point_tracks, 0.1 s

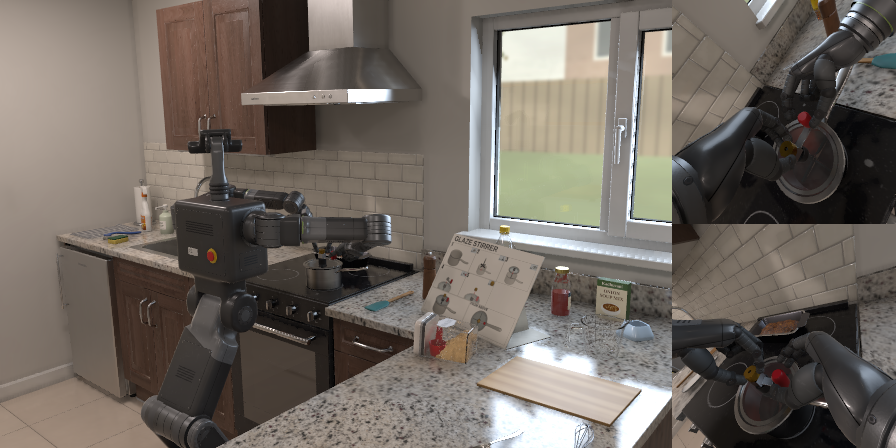R -3 117 2492, -70 38 61, 60 -17 78, 35, tips 16 22 124, 24 72 126, 7 72 125, -10 40 66, -21 39 60. L -58 101 2522, 2 98 19, -95 7 -30, 18, tips 16 -30 124, 24 -64 126, 7 -63 125, -10 -41 61, -21 -40 55. Base. Camera 744, -3 -98 -19
0: (356.0, 241.8, 2.418)
1: (330.1, 254.1, 2.470)
2: (338.4, 251.3, 2.513)
3: (0.016, 0.022, 0.124)
4: (0.024, 0.072, 0.126)
5: (0.007, 0.072, 0.125)
6: (-0.010, 0.040, 0.066)
7: (-0.021, 0.039, 0.060)
10: (319.9, 218.8, 2.499)
11: (315.9, 248.7, 2.516)
12: (325.0, 247.9, 2.528)
13: (0.016, -0.030, 0.124)
14: (0.024, -0.064, 0.126)
15: (0.007, -0.063, 0.125)
16: (-0.010, -0.041, 0.061)
17: (-0.021, -0.040, 0.055)
base: (0.000, 0.000, 0.000)

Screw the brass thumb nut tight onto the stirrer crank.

0: (356.0, 241.8, 2.418)
1: (330.2, 254.1, 2.470)
2: (338.4, 251.3, 2.513)
3: (0.014, 0.022, 0.124)
7: (-0.021, 0.039, 0.059)
10: (319.6, 218.6, 2.498)
11: (317.6, 248.1, 2.522)
12: (323.4, 248.1, 2.520)
13: (0.016, -0.043, 0.120)
14: (0.023, -0.056, 0.123)
15: (0.006, -0.057, 0.123)
16: (-0.010, -0.041, 0.059)
17: (-0.021, -0.040, 0.053)
